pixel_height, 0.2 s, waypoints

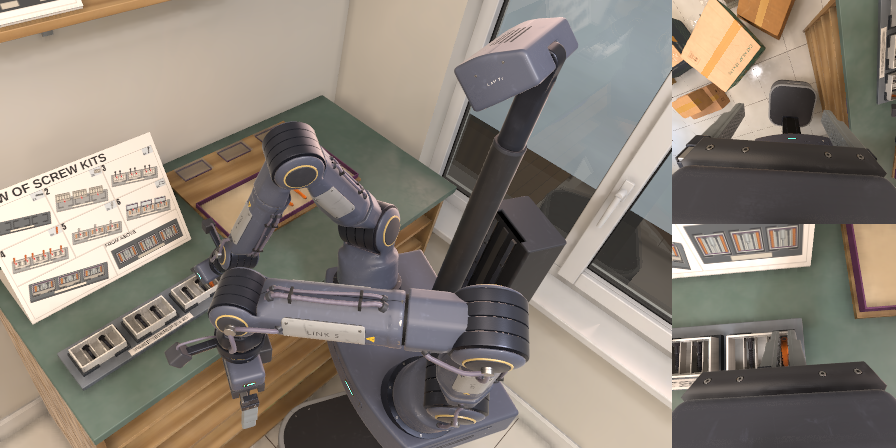R -178 1077 858, -41 82 41, 70 -1 71, 10. L -46 816 427, 0 100 0, -35 0 94, 110. Base. Camera 1135, 9 71 70, 99 -13 0

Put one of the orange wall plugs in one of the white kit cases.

R204270059499500500507 L238385318 B500500500
